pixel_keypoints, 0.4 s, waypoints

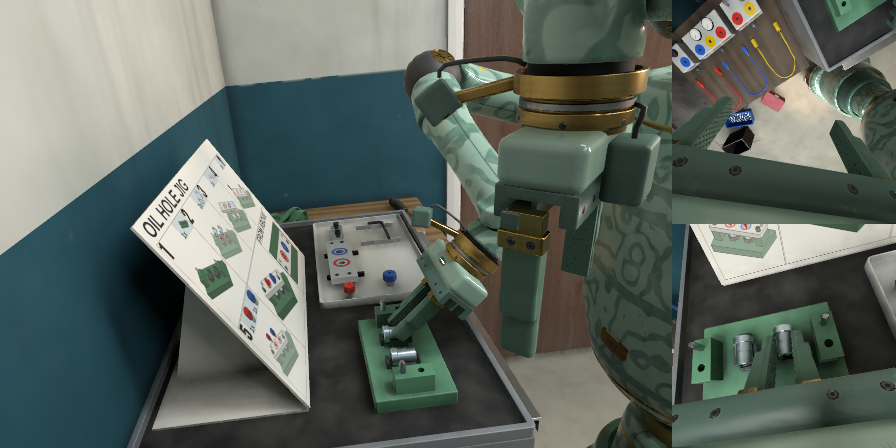R 89 140 641, -65 72 24, -8 -38 92, 18. L 153 48 329, 8 92 39, 65 -34 68, 110. Base. Camera 1388, -9 -92 -39

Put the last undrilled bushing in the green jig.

R624558499568666487559633509 L733347500 B500500500
